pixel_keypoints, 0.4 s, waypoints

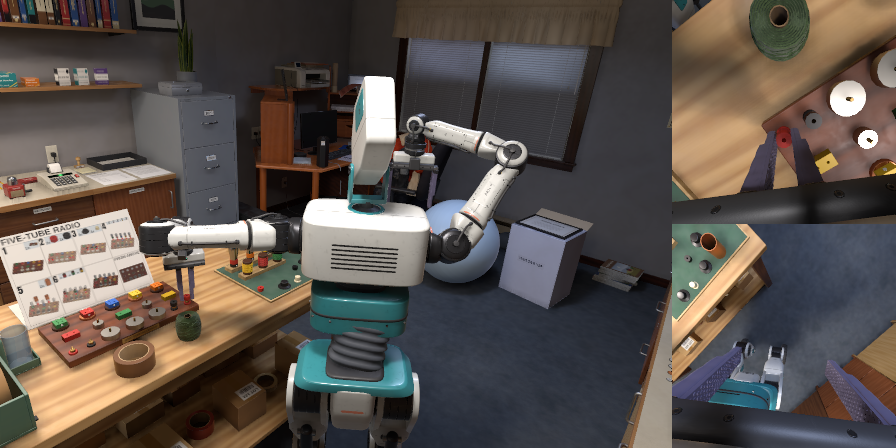R 243 -73 1496, -5 93 37, 100 7 -3, 128. L -512 246 1534, -5 93 37, -90 11 -41, 22. Base. Camera 884, 5 -93 -37

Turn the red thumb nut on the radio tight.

R575414500 L348559500348603510354607491 B500500500
